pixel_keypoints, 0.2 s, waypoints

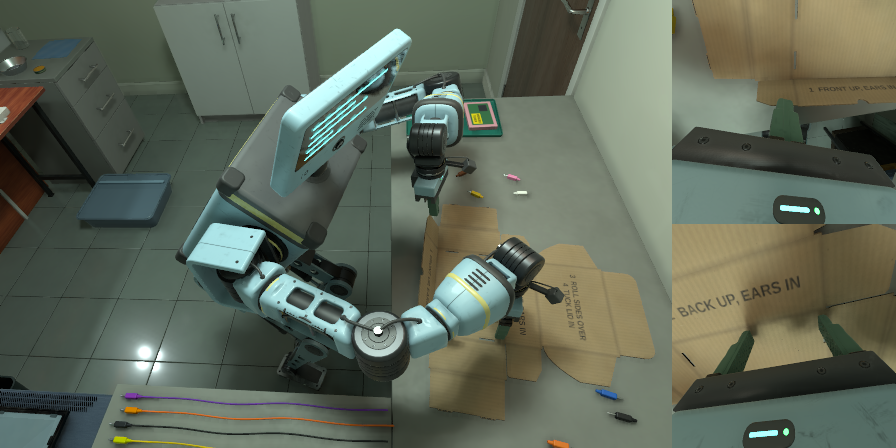R 371 205 969, 12 64 76, -21 76 -61, 90. L 243 -34 1059, 21 71 67, -43 68 -59, 0. Base. Camera 927, -9 -64 -76

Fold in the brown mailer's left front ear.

R670594507 L580427517583484521583475521
